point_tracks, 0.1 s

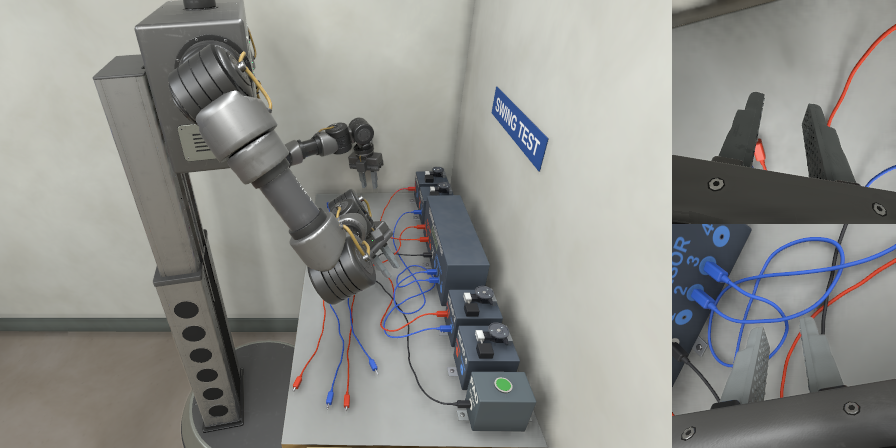R 144 118 1123, 56 77 31, -66 64 -39, 26. L 120 -141 1517, 18 80 58, 87 14 -47, 32. Base. Camera 1590, -3 -83 -56
0: (365.1, 233.3, 1.085)
1: (394.6, 261.8, 1.132)
2: (384.1, 273.6, 1.114)
10: (363.7, 153.8, 1.447)
11: (375.2, 184.3, 1.504)
12: (362.0, 182.8, 1.529)
base: (0.000, 0.000, 0.000)

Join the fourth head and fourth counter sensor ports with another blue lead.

0: (362.4, 241.1, 1.060)
1: (391.9, 272.9, 1.099)
2: (379.5, 284.0, 1.083)
10: (356.9, 156.0, 1.442)
11: (369.3, 185.2, 1.505)
12: (355.4, 185.3, 1.523)
